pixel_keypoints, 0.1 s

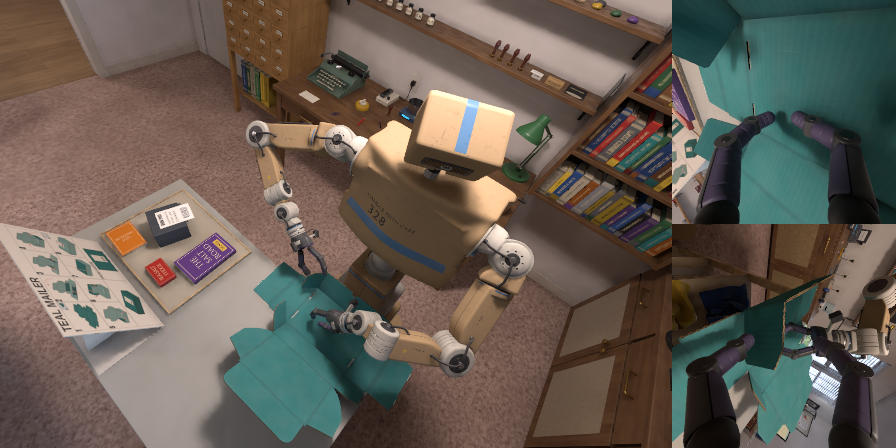R -66 170 1053, 44 90 0, 60 -29 -74, 69, tips 0 -43 146, 0 42 147. L -60 319 1022, -61 20 77, 61 74 28, 18, tips 0 16 144, 0 -18 147. Base. Camera 1932, 15 -59 -79

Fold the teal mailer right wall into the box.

R470519542475571529487562515t500498500i500503500 L504645507489653510477633504t500527506i500500500 B500500500
